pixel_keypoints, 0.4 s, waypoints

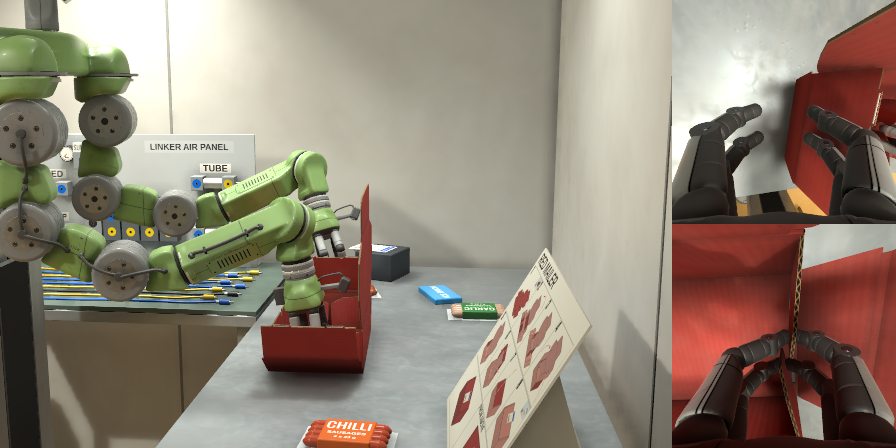R -38 240 1530, 19 97 15, -12 17 -98, 0, tips 18 1 143, 18 14 145, -18 7 143, -18 -7 142. L 3 112 1818, 28 94 -19, 3 -20 -98, 50, tips 18 33 146, 18 -33 146, -18 -33 147, -18 32 146. Base. Camera 531, -1 -98 -17

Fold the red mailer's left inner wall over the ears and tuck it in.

R466609501478699501477705501t500508495i500486495m500491497r500509497 L482512469504583467504591465i500500500m500500500r500501500 B500500500
